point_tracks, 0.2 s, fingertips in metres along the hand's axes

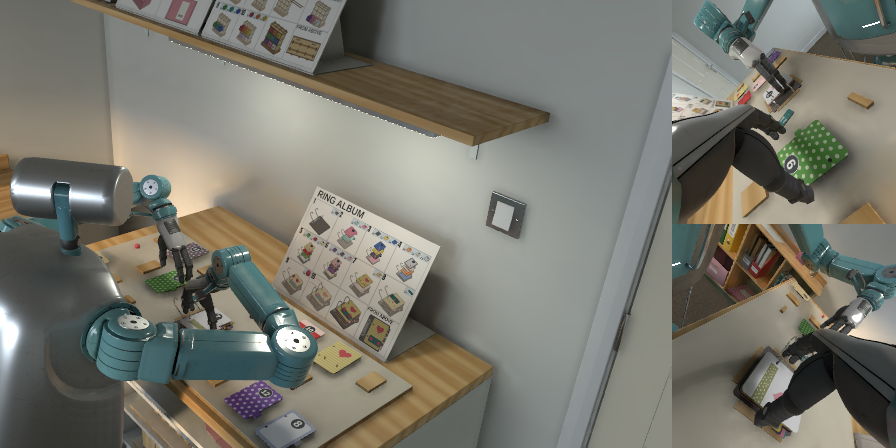R -324 223 1654, -6 89 45, -70 -36 61, 88, tips 15 -4 125, 21 99 125, 4 98 126. L -430 122 1832, -7 90 44, -67 -37 64, 88, tips 15 5 124, 21 -98 126, 4 -98 126. Base. Camera 1005, 8 -89 -44
0: (197.8, 273.2, 1.600)
1: (212.8, 326.5, 1.621)
2: (186.4, 306.5, 1.687)
3 thumb: (0.015, -0.004, 0.125)
4 index: (0.021, 0.099, 0.125)
5 middle: (0.004, 0.098, 0.126)
10: (170.9, 228.5, 1.780)
11: (161.9, 260.7, 1.867)
12: (183.3, 277.6, 1.797)
13 thumb: (0.015, 0.005, 0.124)
14 index: (0.021, -0.098, 0.126)
15 middle: (0.004, -0.098, 0.126)
base: (0.000, 0.000, 0.000)

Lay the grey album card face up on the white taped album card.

0: (197.5, 263.5, 1.589)
1: (212.7, 317.3, 1.610)
2: (186.0, 297.5, 1.676)
5 middle: (0.004, 0.099, 0.126)
10: (170.9, 228.5, 1.779)
11: (161.9, 260.7, 1.867)
12: (183.2, 277.6, 1.797)
15 middle: (0.004, -0.099, 0.126)
